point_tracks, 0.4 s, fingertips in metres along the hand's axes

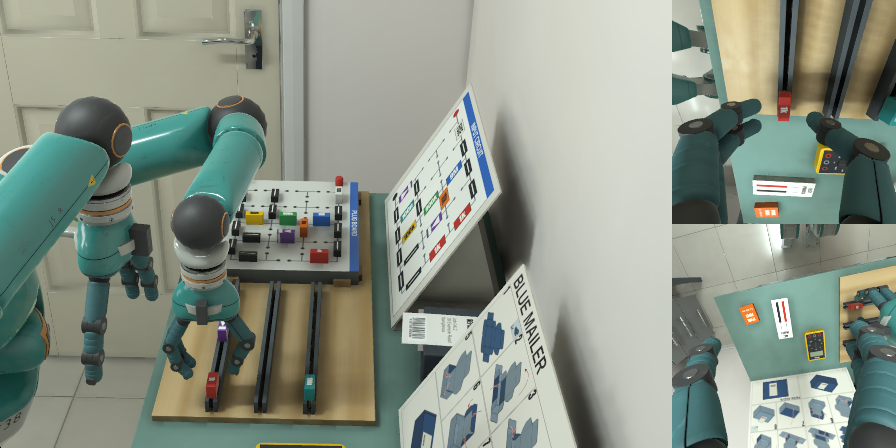R -239 113 1014, -2 85 52, 16 -51 84, 126, tips 0 -75 146, 12 74 147, -12 74 147. L -177 199 1303, -1 86 51, 100 2 -1, 46, tips 0 32 145, 12 -31 147, -12 -31 146. Base. Camera 931, 2 -85 -52
0: (105.9, 232.8, 0.952)
1: (92.7, 367.8, 0.953)
2: (140.8, 287.5, 1.076)
3 thumb: (0.000, -0.075, 0.146)
4 index: (0.012, 0.074, 0.147)
5 middle: (-0.012, 0.074, 0.147)
10: (204.7, 294.2, 1.241)
11: (232.9, 364.0, 1.303)
12: (186.6, 363.0, 1.303)
13 thumb: (0.000, 0.032, 0.145)
14 index: (0.012, -0.031, 0.147)
15 middle: (-0.012, -0.031, 0.146)
base: (0.000, 0.000, 0.000)

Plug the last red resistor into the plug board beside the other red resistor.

0: (106.1, 233.0, 0.952)
1: (93.0, 368.0, 0.953)
2: (141.0, 287.6, 1.076)
10: (204.7, 297.1, 1.244)
11: (231.9, 366.6, 1.305)
12: (188.1, 365.9, 1.306)
13 thumb: (0.000, 0.028, 0.145)
14 index: (0.012, -0.026, 0.147)
15 middle: (-0.012, -0.027, 0.146)
